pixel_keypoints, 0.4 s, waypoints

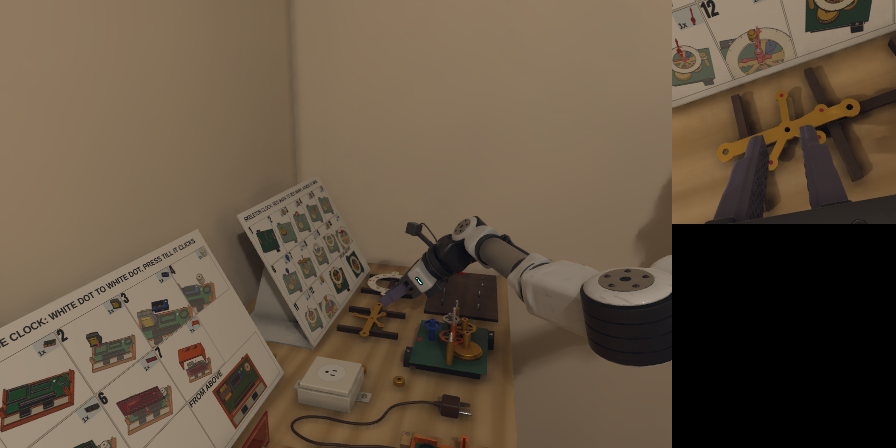R 112 153 977, -65 57 51, 44 -26 86, 25. Base. Camera 1305, -2 -96 -29

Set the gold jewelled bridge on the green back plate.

R566588538523634541531623534
